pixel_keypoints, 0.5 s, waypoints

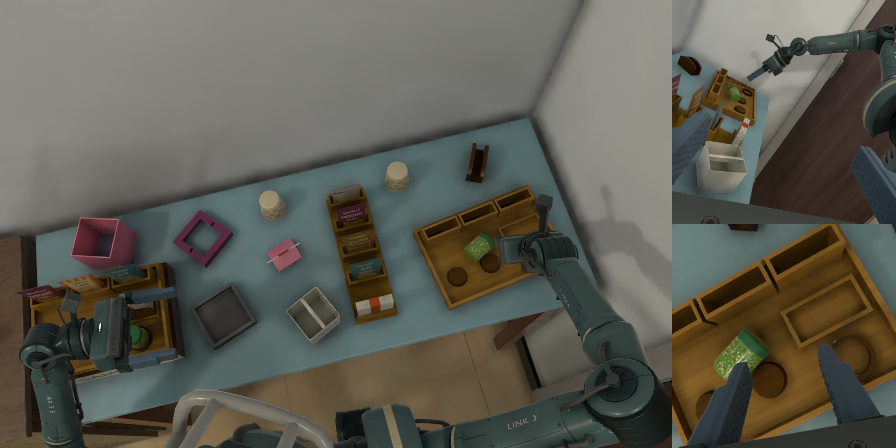R 358 35 1162, 0 -9 100, 99 -11 -1, 51. L -280 166 976, 98 -18 7, 18 75 -64, 110. Base. Camera 1236, -7 -35 -93

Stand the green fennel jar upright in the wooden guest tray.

R678490519649506518683525508 L262666500 B500500500
